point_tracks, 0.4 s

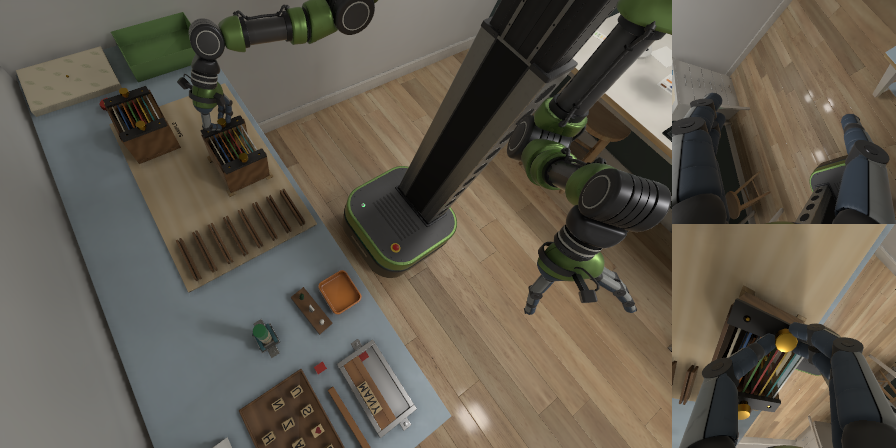R -328 -291 944, -3 29 96, 40 -87 28, 14, tips 0 -16 145, 12 14 146, -12 16 146. L 438 147 605, 46 74 50, -86 21 47, 126, tips 0 75 145, 12 -74 147, -12 -74 147. Base. Camera 917, 9 -41 -91
0: (205.3, 92.6, 0.829)
1: (216.8, 125.4, 0.939)
2: (222.8, 116.1, 0.949)
3: (0.000, -0.016, 0.145)
4: (0.012, 0.014, 0.146)
5: (-0.012, 0.016, 0.146)
10: (567.8, 258.4, 0.545)
11: (529.4, 307.0, 0.639)
12: (625.4, 299.1, 0.571)
13: (0.000, 0.075, 0.145)
14: (0.012, -0.074, 0.147)
15: (-0.012, -0.074, 0.147)
base: (0.000, 0.000, 0.000)

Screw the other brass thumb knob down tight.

0: (202.9, 90.1, 0.831)
1: (216.4, 121.9, 0.942)
2: (222.8, 118.5, 0.946)
3: (0.000, 0.009, 0.133)
4: (0.012, -0.005, 0.137)
5: (-0.012, -0.005, 0.137)
10: (568.0, 258.2, 0.545)
11: (529.4, 306.8, 0.639)
12: (625.4, 298.9, 0.571)
